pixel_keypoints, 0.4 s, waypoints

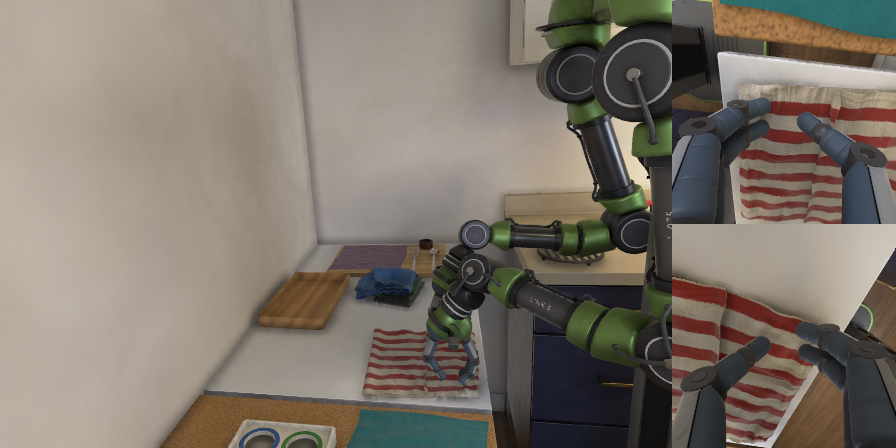R 297 251 1208, 12 95 28, 97 -17 19, 24, tips 0 -21 146, 12 20 147, -12 20 146. L 246 316 997, 12 96 26, -97 6 23, 25, tips 0 21 146, 12 -21 147, -12 -21 147. Base. Camera 644, -9 -96 -27

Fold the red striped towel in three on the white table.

R627583486617651487637647484t500500500i500500500m500500500 L627646495617722496638723496t500500500i500500500m500500500 B500500500
